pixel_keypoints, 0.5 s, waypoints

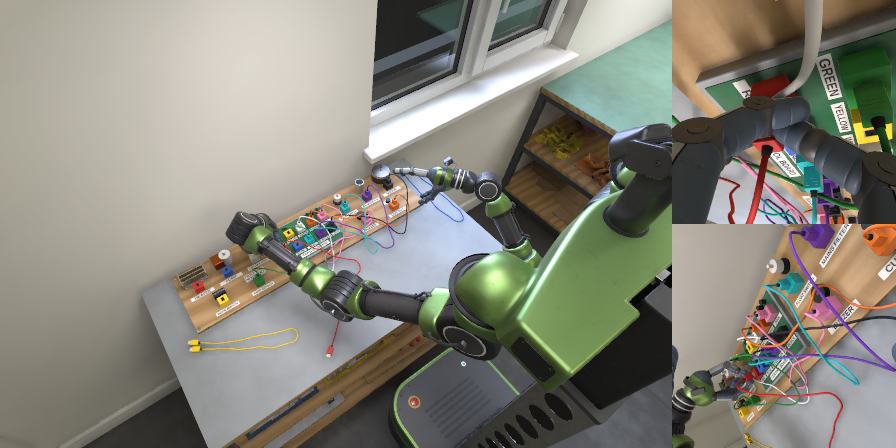R 236 -122 1307, -68 10 73, 65 54 53, 126, tips 0 -75 146, 12 74 146, -12 74 146. L -181 74 1367, 39 52 76, -12 -79 61, 0, tips 0 2 140, 12 6 140, -12 -21 148. Base. Camera 1995, -2 -61 -79

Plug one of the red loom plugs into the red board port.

R606431501560420501586461501t500501501i500500500m500500500 L425508506444531506445539506t500474481i500515490m500539481 B500500500
